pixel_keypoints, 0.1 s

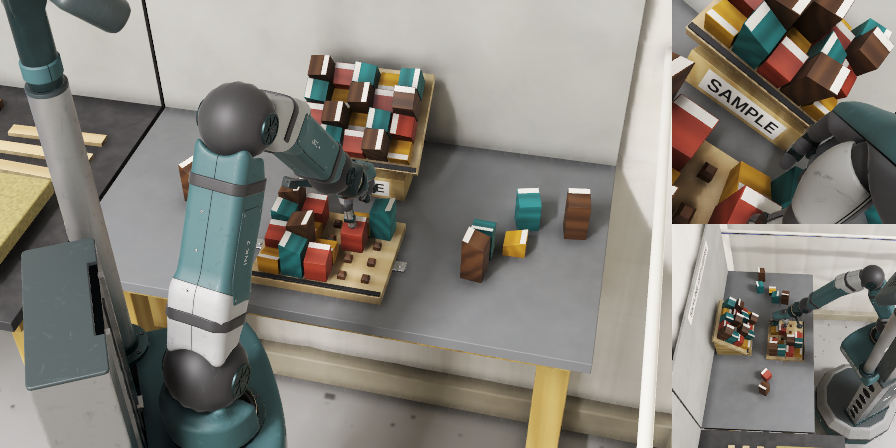R 42 -27 1818, 9 67 73, 41 -69 59, 31, tips 15 14 125, 15 78 125, 6 43 74. Base. Camera 1270, -4 -75 -66

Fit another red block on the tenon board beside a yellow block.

R517405499516492499529459501t501500500i500500500m500500500
